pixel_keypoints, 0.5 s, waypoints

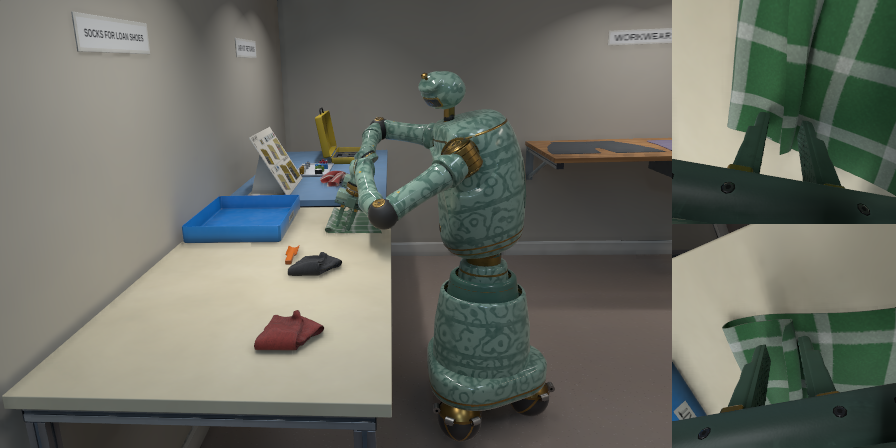R 54 -66 2217, -30 91 29, 95 32 -2, 30. L 27 3 1987, -30 91 28, 95 32 -2, 30. Base. Camera 566, -4 -96 -27

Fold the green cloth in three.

R526428498513471498527475497 L521450498523501497507496498 B500500500
